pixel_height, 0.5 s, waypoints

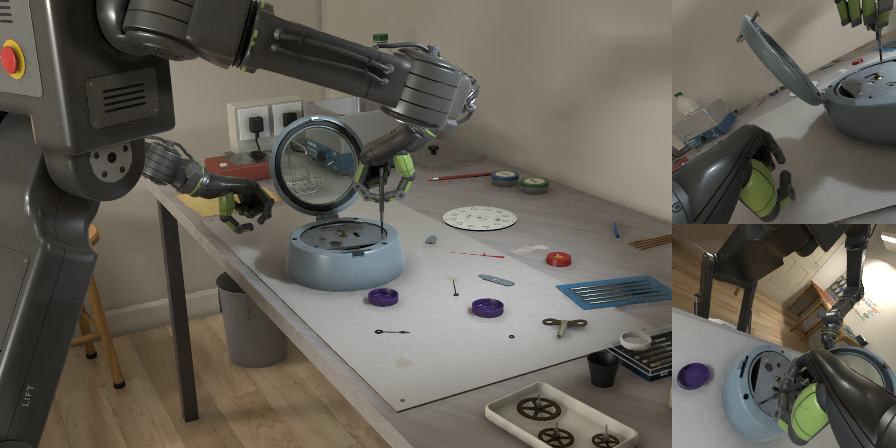R 56 432 1337, -10 99 5, -99 -10 3, 0, tips 18 36 105, 20 53 108, 6 45 63, -10 43 56, -22 42 51. L -171 529 1507, 37 93 -1, -79 31 -53, 3, tips 17 -34 107, 18 -60 107, 6 -43 74, -10 -40 66, -21 -39 59. Base. Camera 554, -1 33 94, 100 4 0

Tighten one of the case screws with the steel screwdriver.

R381204120500598500500t501511494i502488493m500500500r500500500l500500500 L257228026500500500501t500500500i500500500m500500499r500500500l500500500 B500500500
